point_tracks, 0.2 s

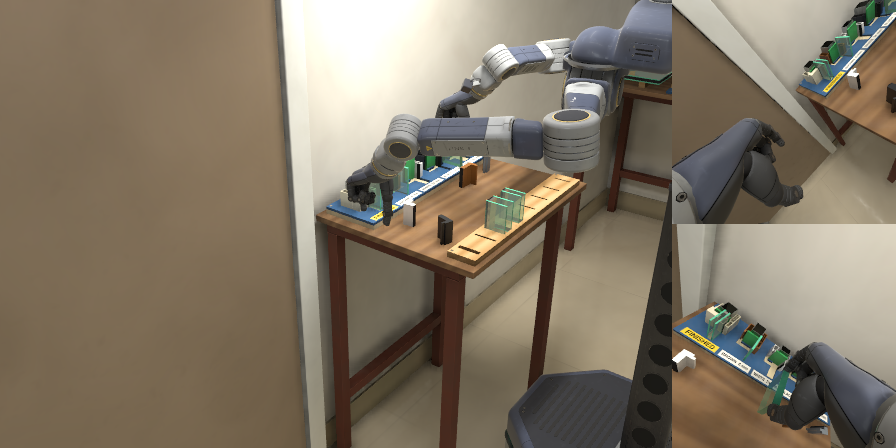R 301 -232 1902, 1 89 46, -76 -30 58, 33, tips 15 14 124, 14 79 125, 7 45 63, -10 42 56, -22 42 51. L 82 -25 1548, 3 88 47, 56 37 -74, 43, tips 15 -7 125, 15 -86 125, 6 -43 74, -10 -40 66, -21 -39 59. Base. Camera 880, -3 -88 -46
0: (453.4, 89.6, 1.846)
1: (459.1, 136.5, 1.886)
2: (441.9, 132.0, 1.917)
3: (0.015, 0.014, 0.124)
4: (0.014, 0.079, 0.125)
5: (0.007, 0.045, 0.063)
6: (-0.010, 0.042, 0.056)
7: (-0.022, 0.042, 0.051)
10: (373.2, 159.0, 1.492)
11: (382.7, 216.6, 1.524)
12: (364.8, 206.0, 1.571)
13: (0.015, -0.007, 0.125)
14: (0.015, -0.086, 0.125)
15: (0.006, -0.043, 0.074)
16: (-0.010, -0.040, 0.066)
17: (-0.021, -0.039, 0.059)
base: (0.000, 0.000, 0.000)

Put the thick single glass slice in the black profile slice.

0: (449.1, 86.0, 1.893)
1: (452.6, 130.8, 1.940)
2: (440.7, 127.7, 1.962)
3: (0.017, 0.044, 0.117)
4: (0.018, 0.050, 0.118)
5: (0.007, 0.044, 0.063)
6: (-0.011, 0.042, 0.056)
10: (373.2, 158.9, 1.492)
11: (382.8, 216.6, 1.524)
12: (364.8, 205.9, 1.571)
14: (0.015, -0.087, 0.126)
17: (-0.021, -0.040, 0.059)
